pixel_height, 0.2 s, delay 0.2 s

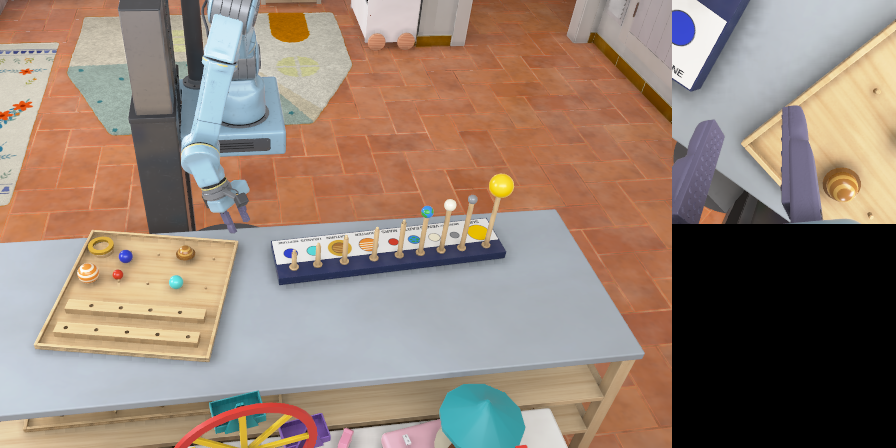R -191 1053 1204, 36 91 -23, -52 -1 -85, 40. Camera 1199, 3 65 76, 100 -5 0

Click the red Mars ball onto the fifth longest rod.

R189233130500513500500
